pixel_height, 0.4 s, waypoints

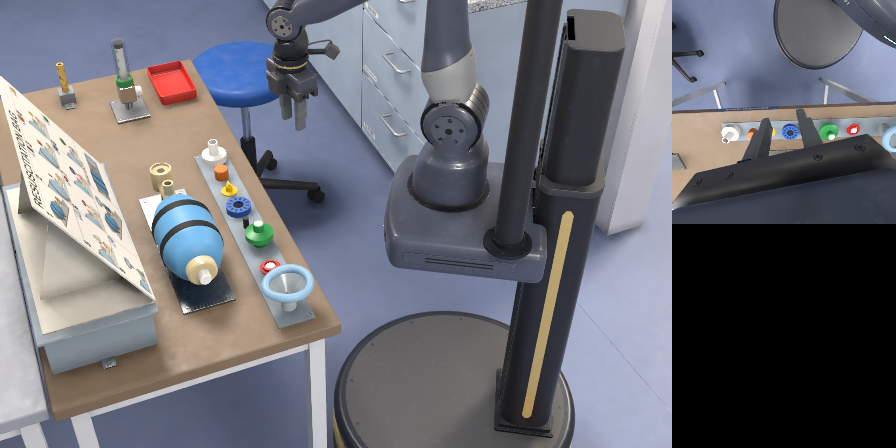R -91 1024 1519, 0 100 0, 60 0 -80, 37. Base. Camera 1214, 0 65 76, 100 1 0

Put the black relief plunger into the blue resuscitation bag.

R264165124499446501497 B500500500
